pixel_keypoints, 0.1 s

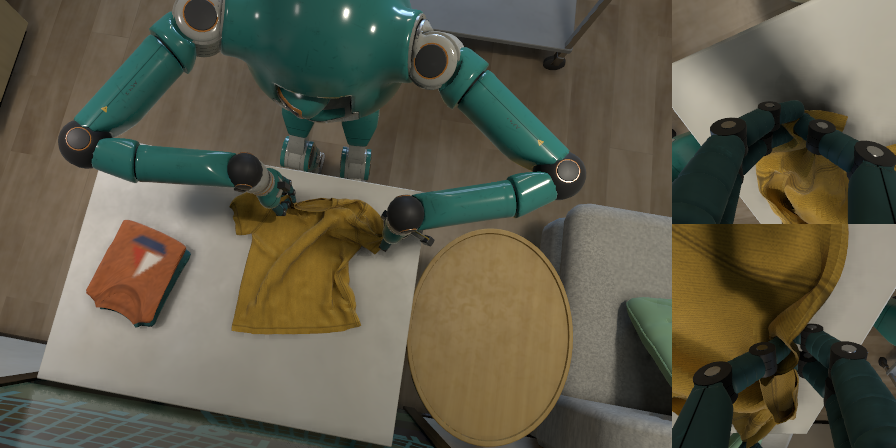R -119 -58 1182, 27 21 94, 3 -98 21, 0, tips 0 -2 143, 12 5 149, -12 2 147. L 139 19 1153, 2 16 99, -56 82 -12, 0, tips 0 15 142, 12 7 143, -12 2 144. Base. Camera 1179, -1 -21 -98

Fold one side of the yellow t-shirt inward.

R431443500451471499451456501t500526483i500471482m500474483 L570495507562510507565499506t500476487i500516490m500520488 B500500500
